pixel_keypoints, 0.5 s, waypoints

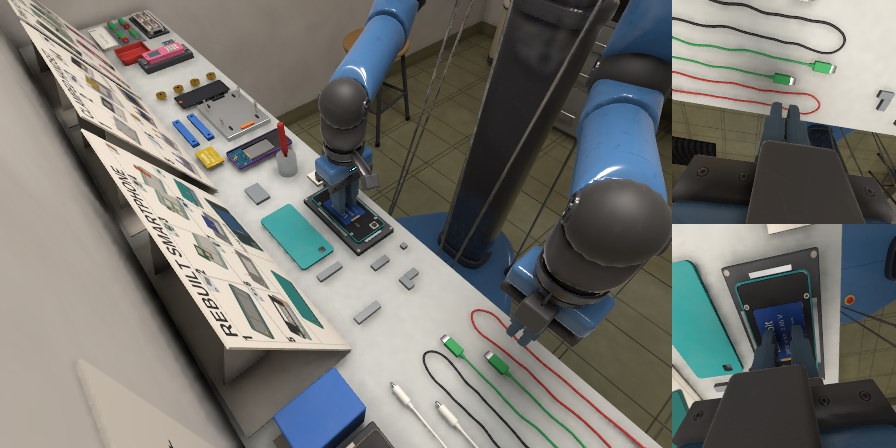R 17 -42 762, 2 63 78, 78 -49 38, 18. L 244 138 507, 2 63 78, -63 -60 50, 7. Base. Camera 605, -2 -63 -78

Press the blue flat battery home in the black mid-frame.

R508402510 L724587500675643502696670498 B500500500
